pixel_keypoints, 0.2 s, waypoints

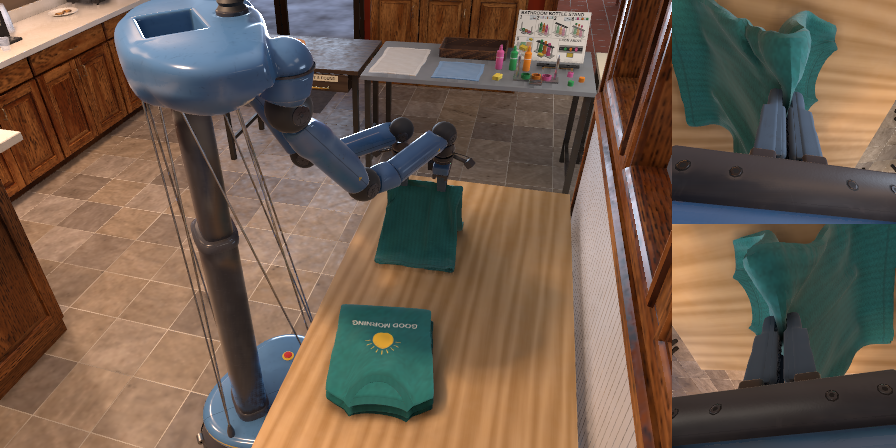R 353 -126 1842, 11 66 74, -31 74 -60, 8. L 231 -147 1880, 12 65 75, 31 -74 60, 6. Base. Camera 2034, -4 -81 -58

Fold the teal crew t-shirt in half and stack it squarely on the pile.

R605395492606429494604435498 L565388492568418497566430495 B500500500
